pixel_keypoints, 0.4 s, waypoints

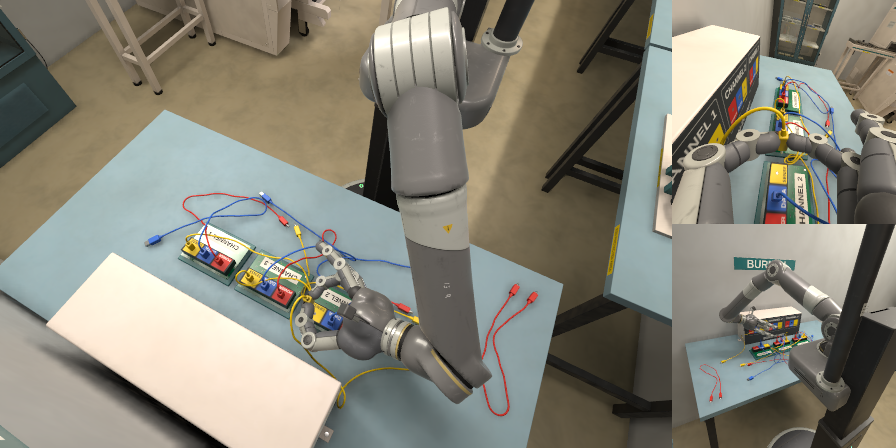R -52 140 676, -79 -21 58, 45 -84 31, 7, tips 0 -17 157, 30 96 176, 0 13 159, -30 95 176. Base. Camera 839, 1 -49 -87

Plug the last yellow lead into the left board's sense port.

R520656561464625538470612537t500510494i500500500m500483490r500500500 B500500500
